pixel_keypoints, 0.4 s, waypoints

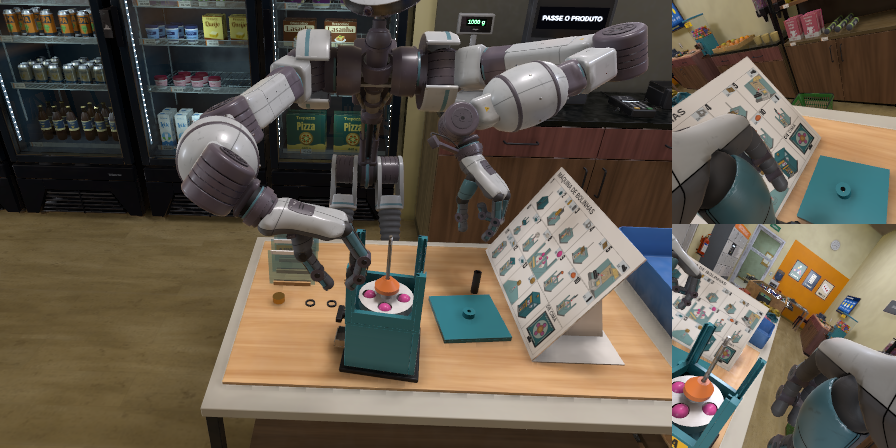R 4 88 810, 29 85 45, 95 -20 -23, 20, tips 22 38 153, 34 78 154, 9 79 154. L 326 12 1139, -14 92 36, -75 -34 57, 23, tips 21 -27 153, 22 -86 155, 9 -54 92. Base. Camera 764, 1 -87 -50

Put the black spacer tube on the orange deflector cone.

R478487500488582501514575500t500500500m500500500 L648475541630540539643547543t500497500i500499500m500500501 B500500500
